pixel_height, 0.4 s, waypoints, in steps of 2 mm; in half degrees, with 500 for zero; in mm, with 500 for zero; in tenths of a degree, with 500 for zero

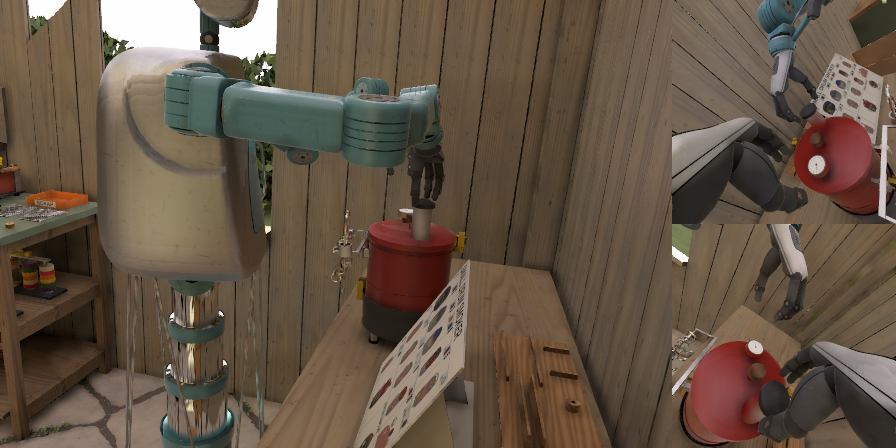R 199 244 1114, -1 100 2, 53 -1 85, 63, tips 15 8 124, 22 86 125, 4 86 125. L 170 219 1282, 11 99 -12, -66 16 74, 52, tips 15 -13 125, 22 -81 125, 4 -80 125. Base. Camera 1401, 2 27 96, 100 -6 0

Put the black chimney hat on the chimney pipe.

R420183593500500500515t500492500i500507500m500506500 L370172581500501499526t500512500i500488500m499488500 B500500500
